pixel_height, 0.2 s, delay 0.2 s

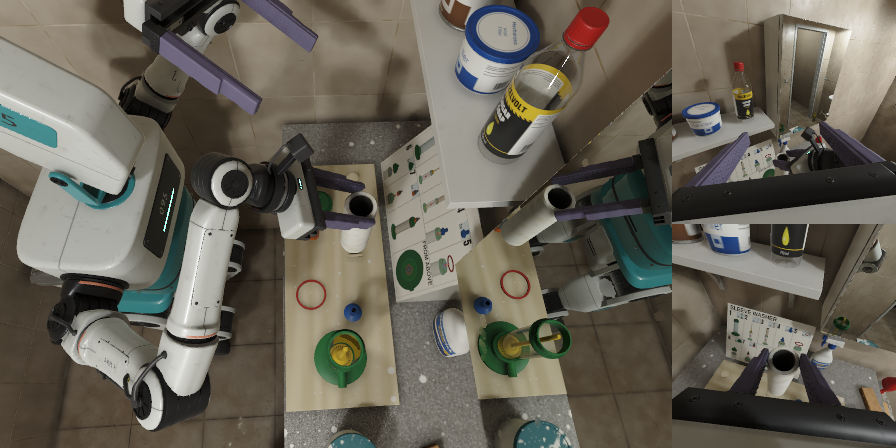R 62 615 284, 73 66 18, 23 0 -97, 57. L -55 380 357, 82 32 -47, -44 -19 -88, 128. Base. Camera 1048, 3 93 37, 100 -3 0

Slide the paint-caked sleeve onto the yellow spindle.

R357257460500516500490 L279067668500500500500 B500500500
